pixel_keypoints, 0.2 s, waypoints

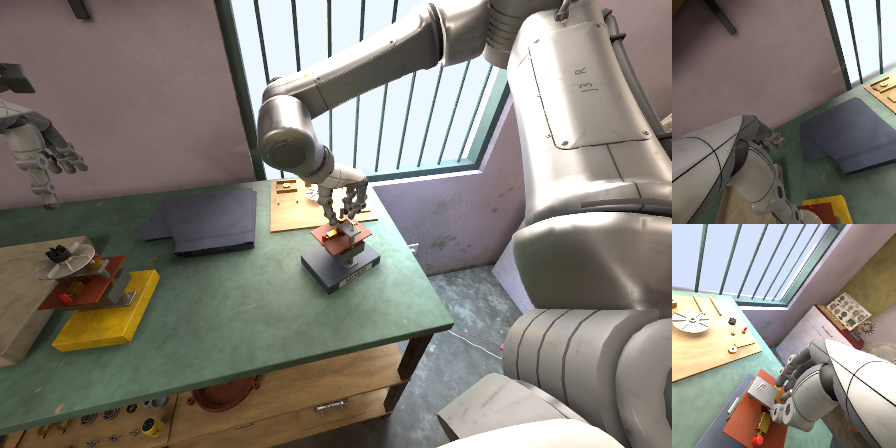R 11 -20 547, 2 76 65, 80 -41 45, 24, tips 15 31 135, 26 70 135, 6 71 135, -11 43 71. L -445 -71 420, 0 76 65, 46 58 -67, 104, tips 9 10 133, 25 -112 135, 6 -113 135, -11 -113 131. Base. Head -27 41. Camera 496, 0 -76 -65

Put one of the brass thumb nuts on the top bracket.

R502408502496489505509479499t500500500i500500500m500499500r500500499 L170318501
